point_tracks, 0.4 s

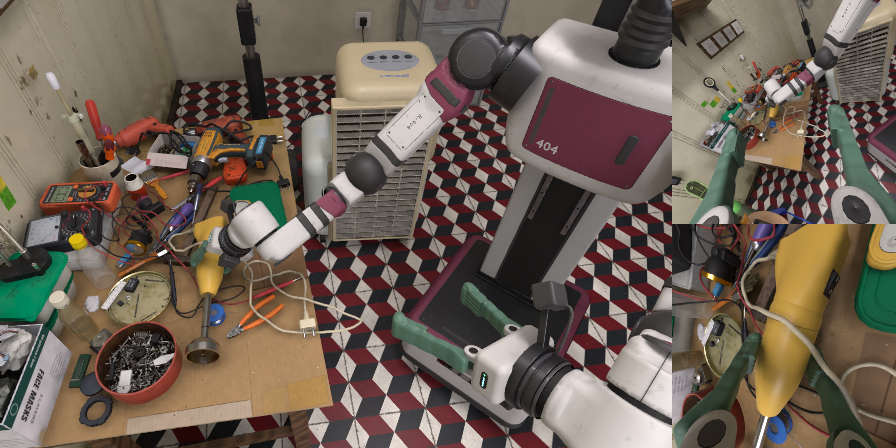R -269 84 958, -57 41 71, 82 29 50, 54. L 122 104 526, -55 -36 75, 83 -22 51, 100. Camera 813, 0 -66 -75
0: (233.7, 240.4, 0.873)
1: (194.4, 257.3, 0.939)
2: (227.0, 265.6, 0.976)
10: (525.0, 371.1, 0.436)
11: (470.7, 294.4, 0.557)
12: (398.6, 327.0, 0.496)

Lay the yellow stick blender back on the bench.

0: (232.6, 235.3, 0.883)
1: (198.2, 253.6, 0.956)
2: (227.3, 260.2, 0.987)
10: (528.2, 371.9, 0.435)
11: (472.9, 294.9, 0.556)
12: (401.0, 327.7, 0.495)
